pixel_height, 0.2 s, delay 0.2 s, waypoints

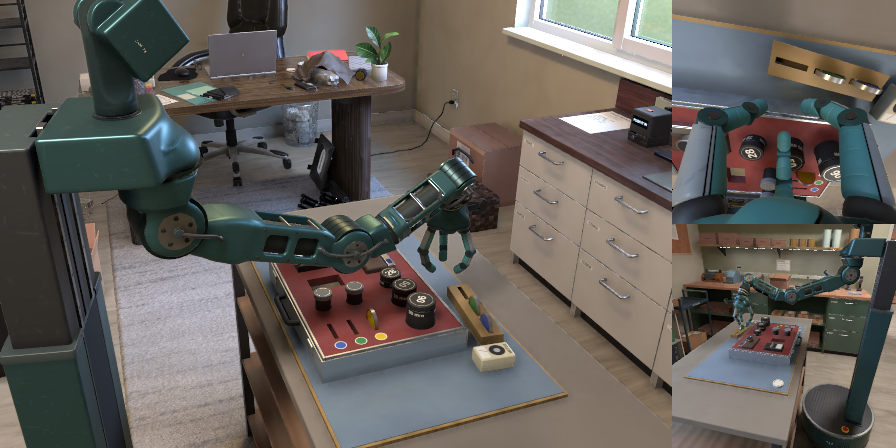R 229 765 1317, -1 100 0, -6 0 -100, 46, tips 0 -31 153, 27 16 153, -27 16 152. Base. Camera 885, -1 45 89, 100 1 0

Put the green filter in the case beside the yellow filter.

R462272111501518499501t500500500i500500500m500500500 B500500500
